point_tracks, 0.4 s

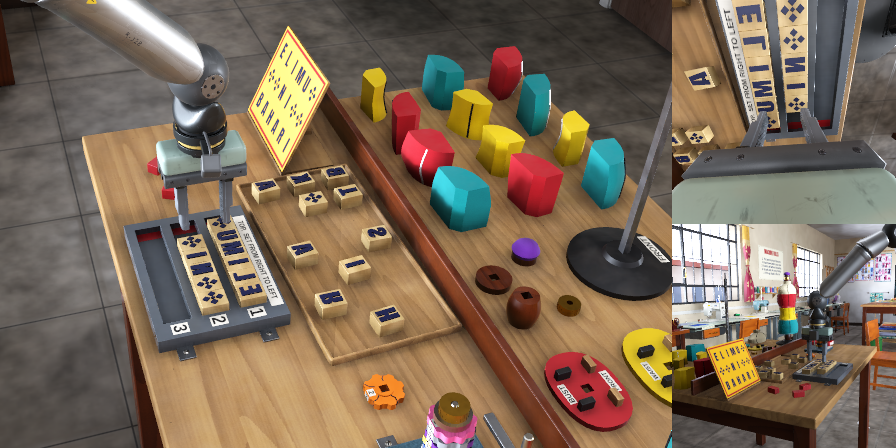R -183 -11 1274, -5 78 62, -94 18 -30, 47. Base. Camera 1643, 5 -78 -62
0: (200.2, 142.9, 1.200)
1: (226.9, 210.7, 1.284)
2: (180.0, 219.1, 1.264)
base: (0.000, 0.000, 0.000)

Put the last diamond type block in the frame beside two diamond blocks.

0: (261.0, 119.8, 1.245)
1: (282.8, 186.8, 1.329)
2: (238.5, 194.8, 1.308)
